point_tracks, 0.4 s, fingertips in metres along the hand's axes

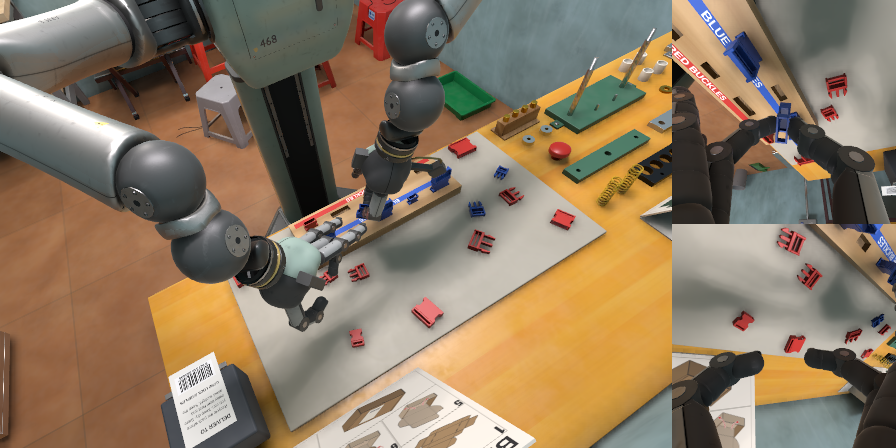R -9 97 562, 51 32 80, 34 -93 16, 32, tips 0 -26 129, 23 100 132, 0 24 130, -23 99 132. L 58 -30 666, -19 55 81, -4 82 -57, 4, tips 0 10 144, 23 -84 143, 0 -11 146, -23 -80 145. Base. Camera 646, -12 -58 -80
0: (280.3, 269.1, 0.466)
1: (323.5, 302.9, 0.558)
2: (335.0, 270.2, 0.566)
3 thumb: (0.000, -0.026, 0.129)
4 index: (0.023, 0.100, 0.132)
5 middle: (0.000, 0.024, 0.130)
6 ring: (-0.023, 0.099, 0.132)
10: (386.8, 160.4, 0.568)
11: (367.0, 211.5, 0.659)
12: (366.9, 201.1, 0.673)
13 thumb: (0.000, 0.010, 0.144)
14 index: (0.023, -0.084, 0.143)
15 middle: (0.000, -0.011, 0.146)
16 ring: (-0.023, -0.080, 0.145)
base: (0.000, 0.000, 0.000)

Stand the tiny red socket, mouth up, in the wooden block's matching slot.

0: (326.0, 303.3, 0.493)
1: (327.4, 337.5, 0.589)
2: (356.9, 324.2, 0.592)
3 thumb: (0.000, -0.025, 0.129)
4 index: (0.023, 0.102, 0.129)
6 ring: (-0.023, 0.103, 0.128)
10: (365.0, 180.7, 0.589)
11: (357.5, 219.8, 0.692)
12: (352.7, 211.2, 0.700)
13 thumb: (0.000, -0.017, 0.126)
14 index: (0.023, -0.088, 0.140)
15 middle: (0.000, 0.033, 0.113)
16 ring: (-0.023, -0.081, 0.144)
